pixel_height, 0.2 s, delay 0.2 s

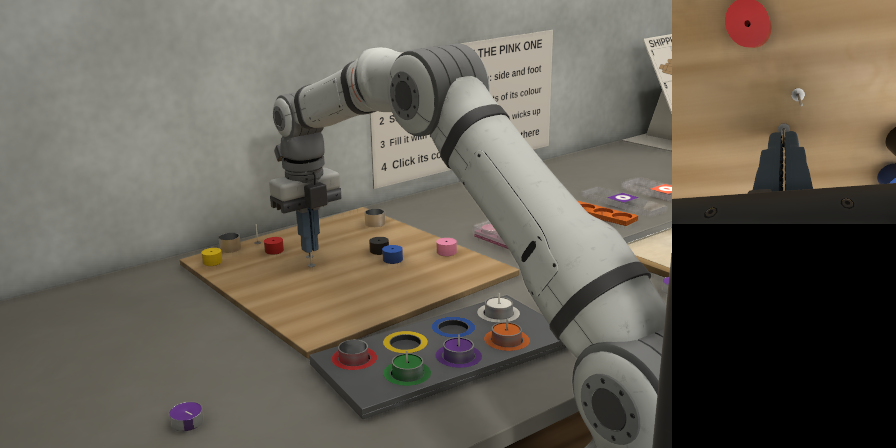R -74 476 1205, 0 100 0, 85 0 53, 2. Base. Camera 529, -2 35 94, 100 6 0

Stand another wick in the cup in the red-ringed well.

R309241056500500500501 B500500500
